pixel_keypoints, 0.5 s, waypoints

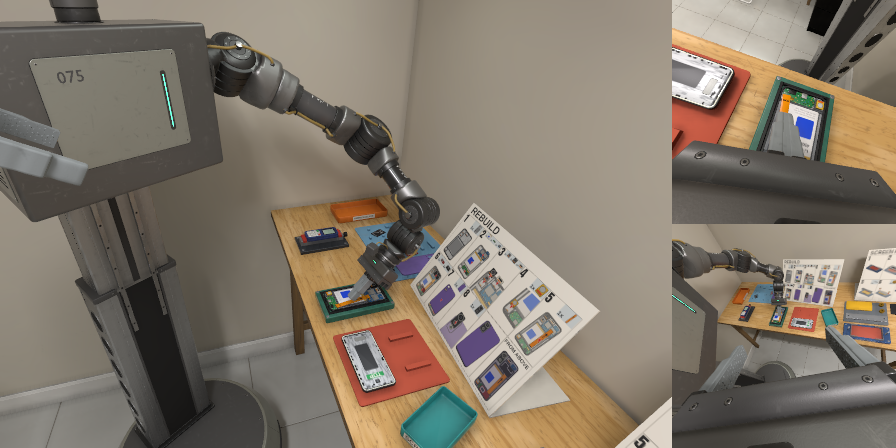R -276 -72 368, 59 22 78, 67 41 -62, 110. L 47 190 1002, -65 76 11, -42 -47 78, 0. Base. Camera 719, 2 -86 -51

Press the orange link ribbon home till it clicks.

R092300499 L547558501515602506519612500 B500500500
